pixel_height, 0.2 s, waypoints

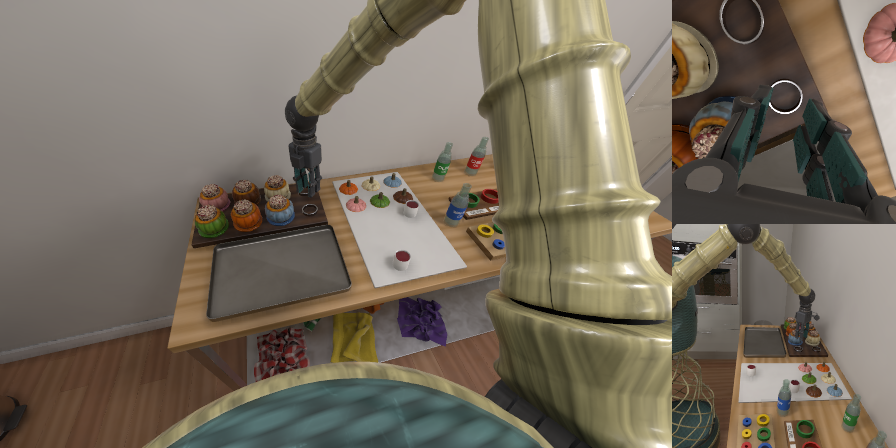R -89 497 661, -1 100 -1, 86 0 -51, 35. Base. Head -16 45. Camera 620, 0 71 70, 100 0 0

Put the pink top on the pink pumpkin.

R323184116500500500500 B500500500
